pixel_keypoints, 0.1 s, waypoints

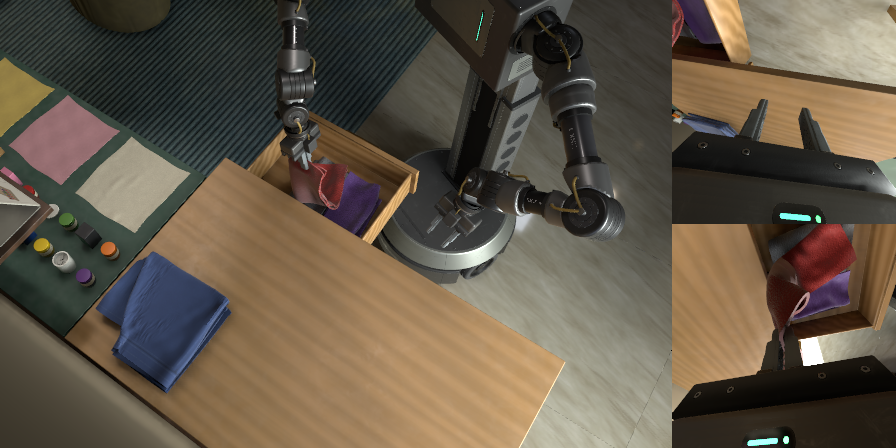R -83 -167 1783, 12 59 80, 61 -68 41, 4. L 271 31 1704, -42 60 68, 67 71 -21, 44. Base. Camera 2482, -3 -45 -89

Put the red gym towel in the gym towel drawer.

R466371502471419503475413501 L625474501 B500500500
